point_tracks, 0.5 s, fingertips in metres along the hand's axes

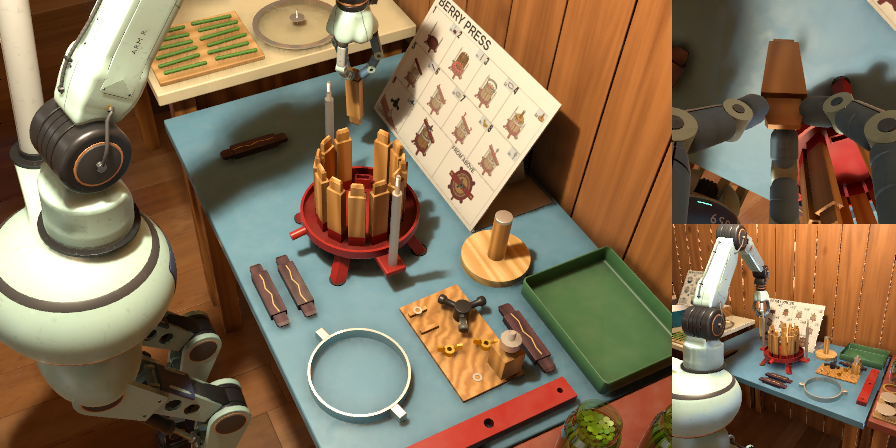R 32 -294 1518, 2 67 74, 55 61 -57, 16, tips 0 -20 146, 16 11 146, -8 5 142. Base. Camera 1136, -1 -68 -73
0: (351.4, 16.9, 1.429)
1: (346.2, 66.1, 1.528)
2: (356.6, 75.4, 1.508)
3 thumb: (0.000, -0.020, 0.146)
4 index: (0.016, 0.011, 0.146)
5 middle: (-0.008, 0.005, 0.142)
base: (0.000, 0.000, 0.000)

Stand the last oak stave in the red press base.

0: (361.5, 42.9, 1.337)
1: (356.2, 96.8, 1.429)
2: (365.1, 101.2, 1.420)
3 thumb: (0.000, -0.012, 0.143)
4 index: (0.010, 0.000, 0.141)
